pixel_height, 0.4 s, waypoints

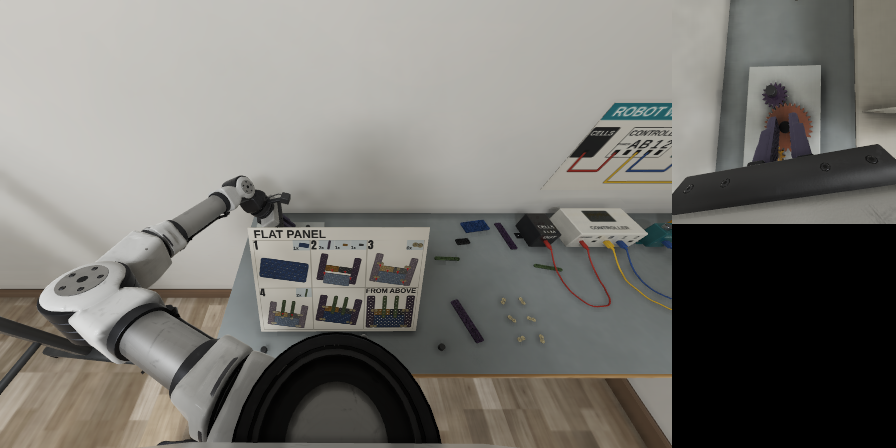R -148 610 505, 49 86 13, 24 1 -97, 15. Base. Camera 685, 0 76 65, 100 0 0

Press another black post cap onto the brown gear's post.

R291229067500500500485 B500500500
